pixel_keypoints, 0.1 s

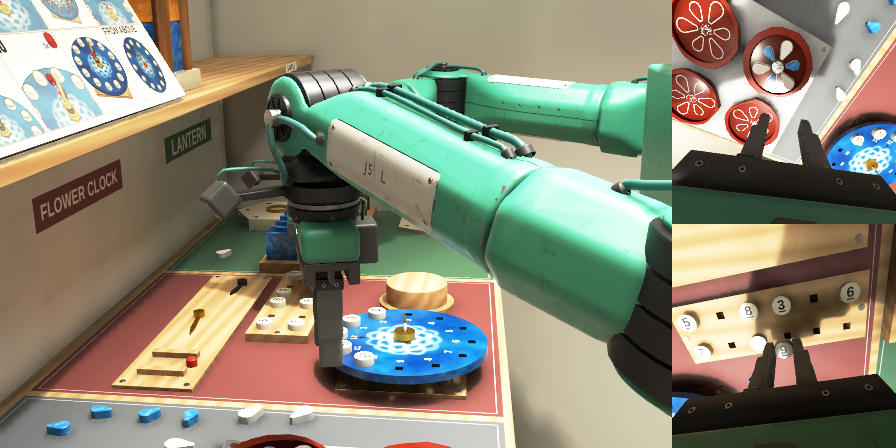R -33 74 1191, 3 96 27, 16 -27 95, 21. L -7 107 736, 3 96 26, -11 -26 96, 36. Base. Camera 435, -3 -96 -26

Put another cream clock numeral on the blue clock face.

R481457469483583478485575462 L487485500 B500500500
